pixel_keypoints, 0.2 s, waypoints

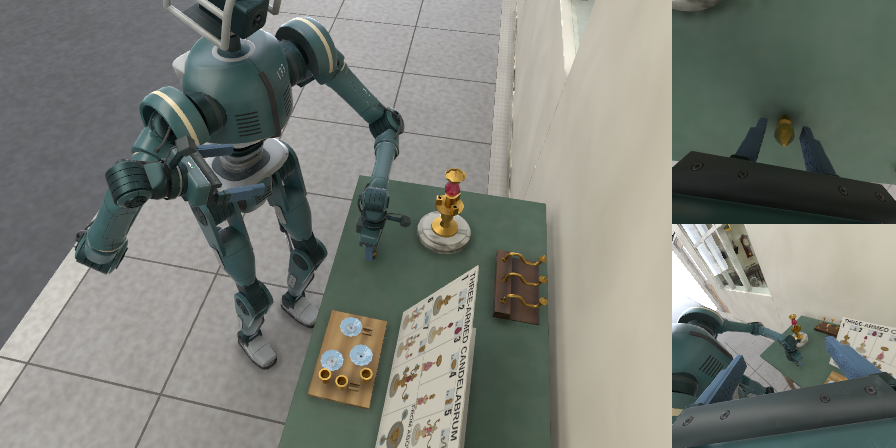R -175 -101 1000, 76 -18 62, 56 66 -50, 110. L 103 73 1551, 1 65 76, -32 72 -61, 46. Base. Camera 1254, -2 -65 -76

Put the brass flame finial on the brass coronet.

L536496500532544506537530494 B500500500
